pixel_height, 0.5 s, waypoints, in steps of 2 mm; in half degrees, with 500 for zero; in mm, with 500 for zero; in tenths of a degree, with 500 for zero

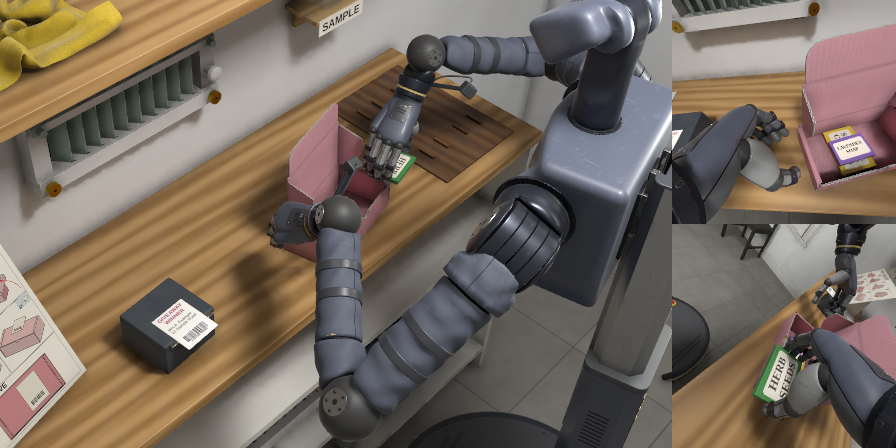R 173 1295 1473, -5 100 2, -47 0 -88, 79, tips 15 0 125, 21 93 126, 4 94 125, -13 93 122, -27 89 109. L 6 1292 1280, 21 88 42, 92 -4 -39, 47, tips 15 -16 124, 21 -78 125, 4 -78 125, -13 -78 122, -27 -80 109. Base. Camera 2268, 3 70 71, 100 -5 0

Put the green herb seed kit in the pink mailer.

R343191485501501501485t499512501i500494501m500497500r500497500l500501500 L306230488500500500501i500500500m500501500r500500500l500500500 B500500500
